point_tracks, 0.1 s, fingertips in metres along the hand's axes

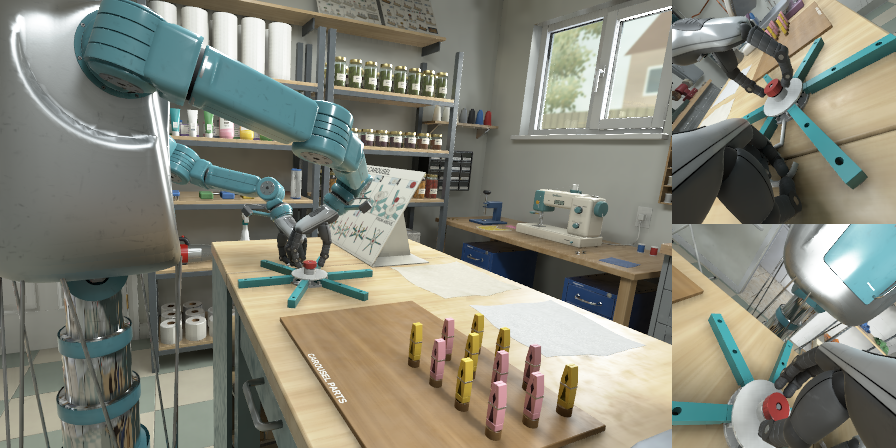R -63 89 942, -6 98 19, -96 0 -29, 39, tips 16 20 124, 24 74 125, 6 74 125. L -120 117 1071, -5 98 18, -79 -16 60, 0, tips 18 -35 106, 19 -53 107, 7 -44 66. Base. Camera 316, 5 -98 -19
0: (311.0, 210.9, 0.919)
1: (320.6, 260.2, 0.950)
2: (296.4, 260.9, 0.933)
3 thumb: (0.016, 0.020, 0.124)
4 index: (0.024, 0.074, 0.125)
5 middle: (0.006, 0.074, 0.125)
10: (292.1, 222.6, 1.049)
11: (288.0, 265.2, 1.077)
12: (293.3, 266.9, 1.065)
13 thumb: (0.018, -0.035, 0.106)
14 index: (0.019, -0.053, 0.107)
15 middle: (0.007, -0.044, 0.066)
base: (0.000, 0.000, 0.000)

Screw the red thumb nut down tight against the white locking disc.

0: (311.1, 210.9, 0.919)
1: (321.2, 260.2, 0.950)
2: (296.9, 261.0, 0.933)
10: (292.1, 222.8, 1.049)
11: (288.0, 265.4, 1.077)
12: (293.3, 267.1, 1.065)
13 thumb: (0.019, -0.038, 0.105)
14 index: (0.020, -0.049, 0.105)
15 middle: (0.007, -0.044, 0.065)
